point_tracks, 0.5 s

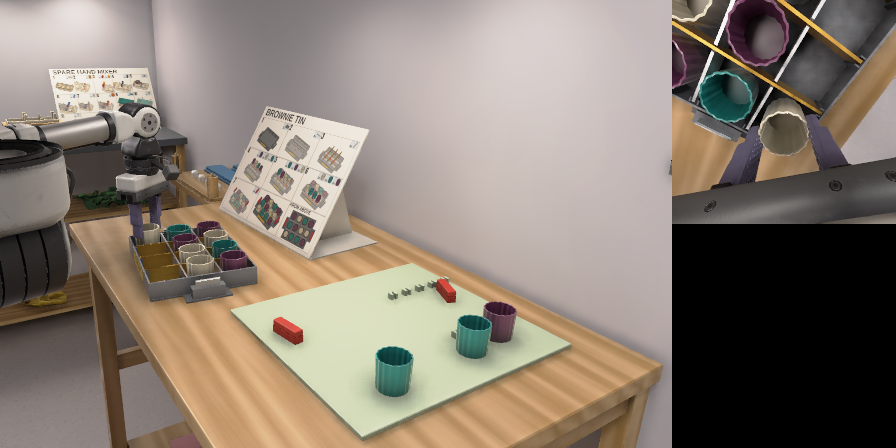R -394 8 1200, -3 95 32, -32 30 -90, 47. Base. Camera 467, 3 -95 -32
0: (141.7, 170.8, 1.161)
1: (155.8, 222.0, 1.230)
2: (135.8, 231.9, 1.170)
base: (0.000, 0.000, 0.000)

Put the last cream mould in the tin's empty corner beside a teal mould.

0: (142.1, 176.3, 1.164)
1: (157.9, 226.0, 1.239)
2: (134.8, 238.0, 1.168)
